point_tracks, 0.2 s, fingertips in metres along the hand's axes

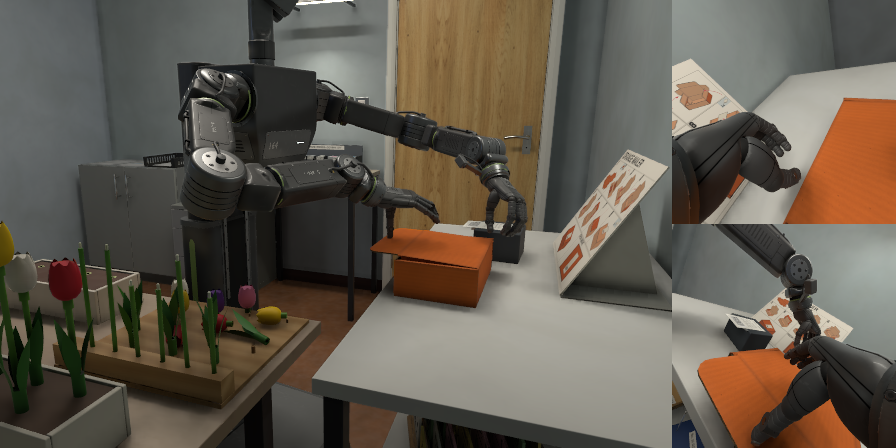R 169 3 1083, 38 82 43, 92 -40 -5, 81, tips 13 -14 102, 18 89 104, 3 89 106, -10 90 102, -24 88 86. L 349 11 1052, -24 97 -1, -53 -12 84, 25, tips 13 -21 104, 17 -57 105, 3 -58 105, -10 -58 102, -24 -61 92. Base. Camera 413, 0 -97 -23
0: (393.5, 177.7, 1.032)
1: (390.3, 233.4, 1.085)
2: (432.2, 215.3, 1.081)
3 thumb: (0.013, -0.014, 0.102)
4 index: (0.018, 0.089, 0.104)
5 middle: (0.003, 0.089, 0.106)
6 ring: (-0.010, 0.090, 0.102)
7 little: (-0.024, 0.088, 0.086)
10: (510.2, 173.8, 1.053)
11: (489.1, 226.7, 1.070)
12: (505.8, 229.4, 1.033)
13 thumb: (0.013, -0.021, 0.104)
14 index: (0.017, -0.057, 0.105)
15 middle: (0.003, -0.058, 0.105)
16 ring: (-0.010, -0.058, 0.102)
17 little: (-0.024, -0.061, 0.092)
base: (0.000, 0.000, 0.000)

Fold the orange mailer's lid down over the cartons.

0: (392.0, 182.8, 1.034)
1: (391.1, 238.0, 1.088)
2: (431.7, 217.7, 1.086)
3 thumb: (0.013, -0.012, 0.103)
4 index: (0.018, 0.089, 0.105)
5 middle: (0.004, 0.089, 0.106)
10: (524.8, 192.0, 1.026)
11: (501.7, 244.6, 1.020)
12: (517.0, 247.0, 0.995)
13 thumb: (0.014, -0.031, 0.102)
14 index: (0.017, -0.052, 0.104)
15 middle: (0.003, -0.055, 0.105)
17 little: (-0.023, -0.061, 0.092)
